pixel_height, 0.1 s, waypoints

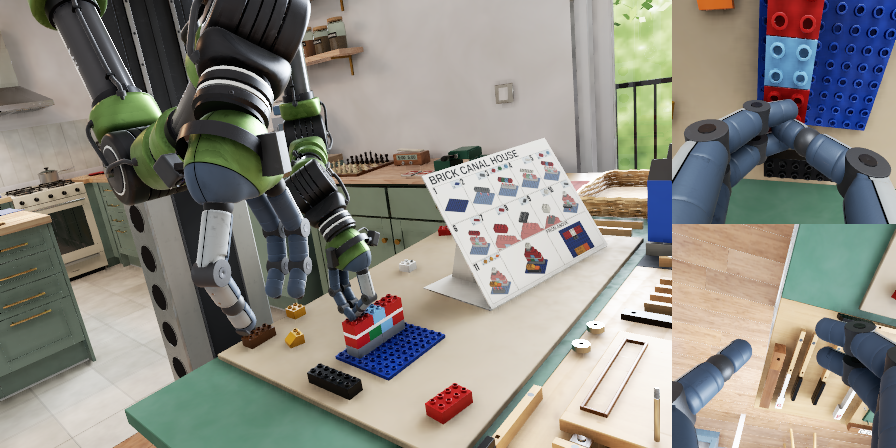R -86 150 377, 0 100 -1, 41 0 91, 45, tips 0 -32 145, 12 30 146, -12 31 146. L -28 371 791, -2 100 4, 68 5 -73, 0, tips 0 0 141, 12 1 144, -12 0 143. Base. Camera 467, -4 25 97, 99 17 0

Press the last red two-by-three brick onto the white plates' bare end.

R266298316500499500499t500500499m500500500 L355306106501500500500t500486492i500513494m500514494 B500500500
